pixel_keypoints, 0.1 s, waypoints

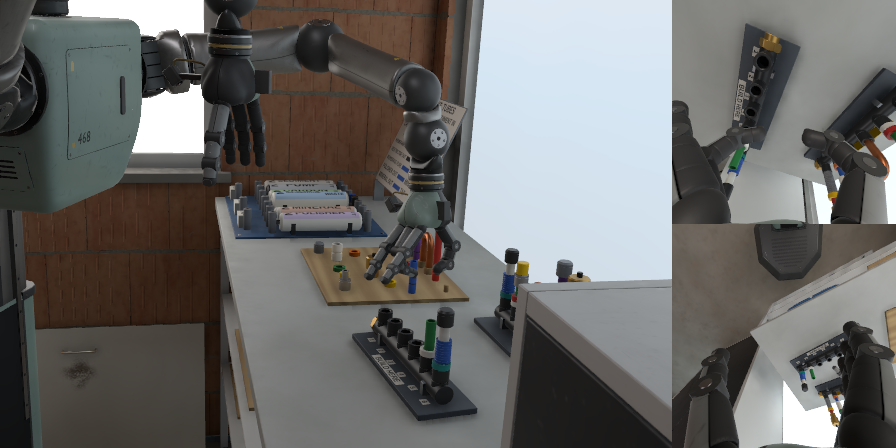R -149 -84 1075, -5 96 27, 20 -25 95, 126, tips 0 -75 145, 23 74 147, 0 74 147, -23 74 147. L 152 88 1319, 1 99 13, 83 -8 55, 37, tips 0 28 129, 23 -101 130, 0 -26 131, -23 -103 129. Base. Camera 573, 4 -96 -27

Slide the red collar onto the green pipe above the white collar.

R393279499373424499408396499 L585472520595571520575577520t500500500i500498499m500500500r500500500 B500500500
